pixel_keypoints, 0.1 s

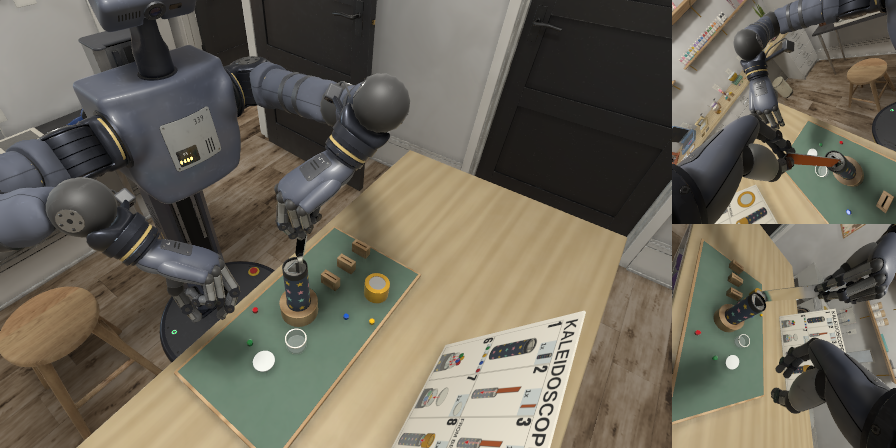R -194 131 588, 10 91 40, 96 -19 20, 22, tips 15 28 125, 24 66 126, 7 66 126, -10 40 66, -21 39 60. L -52 6 604, -6 74 67, 90 -26 36, 0, tips 15 -40 124, 24 -53 126, 6 -52 126, -10 -42 57, -22 -41 52. Camera 730, 1 -71 -70

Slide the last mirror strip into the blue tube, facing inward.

R353522500356632499388621501t500500500i500500500m500500500r500500500l500500500 L467410503473502505459508502t501491497i499504499m499505498r500501501l500500500
